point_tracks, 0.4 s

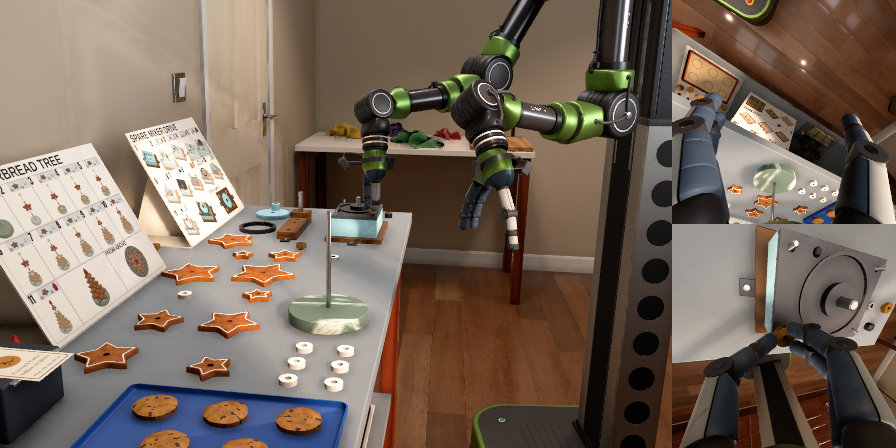R 89 -45 1635, -2 84 54, -5 -54 84, 11, tips 0 -16 145, 12 11 147, -12 13 146. L 284 13 1249, -1 97 25, 35 24 -91, 126, tips 0 75 145, 12 -74 147, -12 -74 147. Base. Camera 1302, 1 -97 -25
0: (374.0, 160.3, 1.570)
1: (372.3, 207.8, 1.622)
2: (371.0, 201.3, 1.648)
3: (0.000, -0.016, 0.145)
4: (0.012, 0.011, 0.147)
5: (-0.012, 0.013, 0.146)
10: (492.8, 165.9, 1.219)
11: (511.7, 240.4, 1.182)
12: (467.8, 220.9, 1.315)
13: (0.000, 0.075, 0.145)
14: (0.012, -0.074, 0.147)
15: (-0.012, -0.074, 0.147)
base: (0.000, 0.000, 0.000)

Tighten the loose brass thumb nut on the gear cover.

0: (358.9, 158.9, 1.586)
1: (366.4, 206.1, 1.631)
2: (372.3, 202.6, 1.641)
3: (0.000, -0.004, 0.141)
4: (0.012, 0.001, 0.143)
5: (-0.012, 0.005, 0.144)
10: (493.1, 165.7, 1.219)
11: (512.0, 240.2, 1.182)
12: (468.0, 220.8, 1.315)
